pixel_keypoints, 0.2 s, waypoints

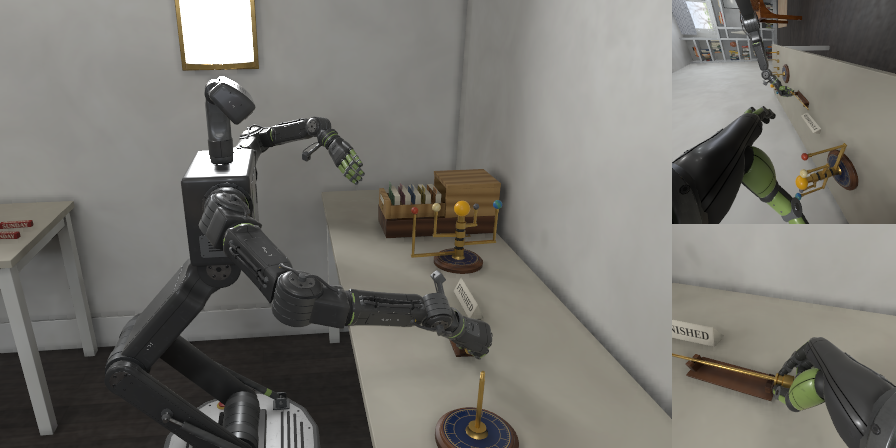R 315 289 1311, 2 59 80, 100 1 -3, 4, tips 15 33 124, 16 61 125, 7 45 64, -10 42 58, -22 41 52. L 80 -155 1756, 78 59 19, 6 -37 93, 96, tips 15 36 106, 21 -130 107, 4 -131 108, -12 -130 105, -31 -125 83. Base. Camera 803, -1 -93 -37

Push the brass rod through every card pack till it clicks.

R638600482626639482633639482t502512496i501488496m500500500r500500500l500500499 L495392500t501501500i500500500m500499499r500500500l500500500 B500500500
